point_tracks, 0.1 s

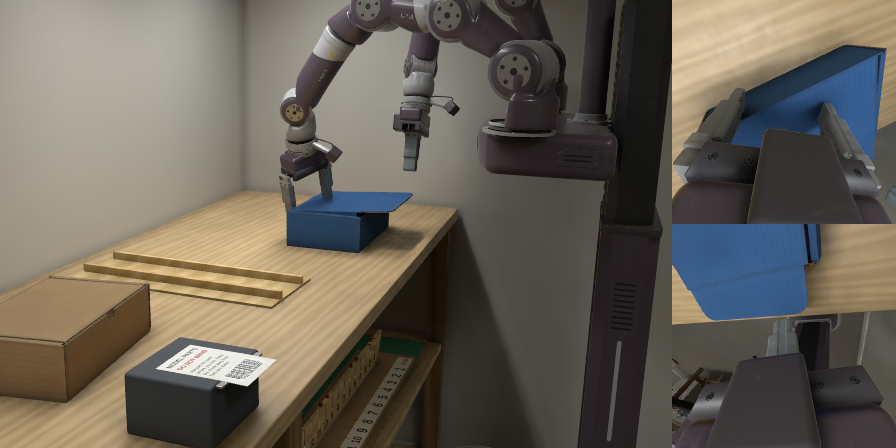R 167 -131 1795, -11 99 -4, 34 8 94, 0. L -60 -52 1774, 10 86 50, 74 -40 54, 94. Base. Camera 447, 2 -97 -23
0: (414.7, 112.0, 1.800)
1: (408.1, 164.0, 1.785)
2: (410.3, 165.3, 1.804)
10: (301.8, 150.4, 1.714)
11: (327.3, 189.8, 1.805)
12: (288.5, 209.4, 1.743)
base: (0.000, 0.000, 0.000)

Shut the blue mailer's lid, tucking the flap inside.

0: (408.6, 123.1, 1.758)
1: (401.7, 176.4, 1.743)
2: (403.9, 177.6, 1.761)
10: (300.7, 151.1, 1.715)
11: (324.2, 191.6, 1.806)
12: (287.5, 210.7, 1.736)
